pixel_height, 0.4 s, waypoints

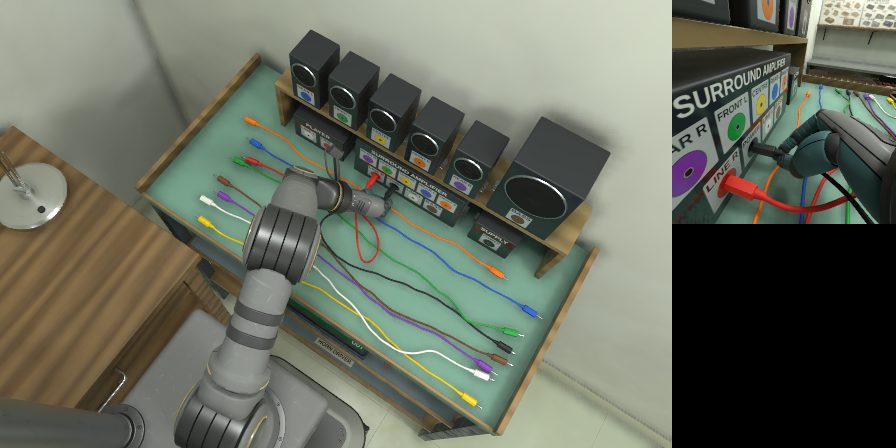R 105 1035 482, 42 76 49, 80 -6 -60, 0, tips 7 42 101, 14 43 105, 5 38 53. Base. Camera 1062, 0 92 38, 100 0 0

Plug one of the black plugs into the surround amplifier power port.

R386193032501499499500t508515494i504480489m500499501 B500500500
